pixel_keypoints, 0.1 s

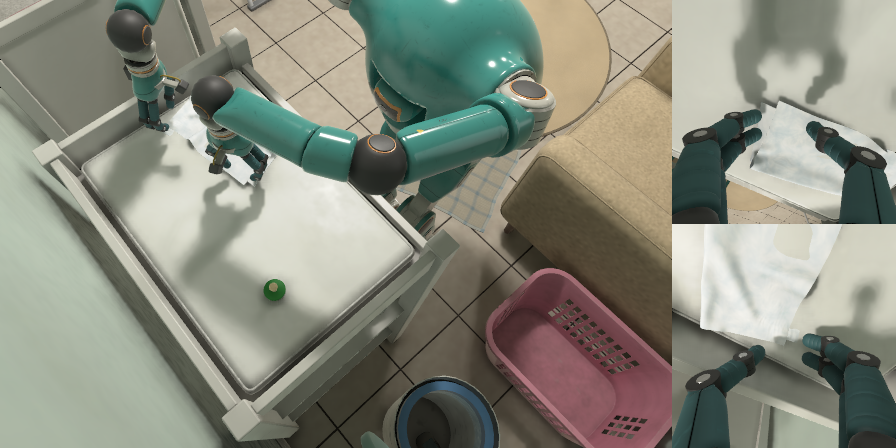R -377 -244 1066, -5 41 91, -24 88 -41, 41, tips 0 -30 145, 12 28 147, -12 28 147. L -201 -120 1024, 1 39 92, -95 -28 13, 49, tips 0 34 145, 12 -32 146, -12 -33 147. Camera 1837, 0 -40 -92

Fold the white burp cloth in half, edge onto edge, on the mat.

R315283516338321515325355514t500500500m500500500 L392367504389407504421423501t500500500i500499500m500499500
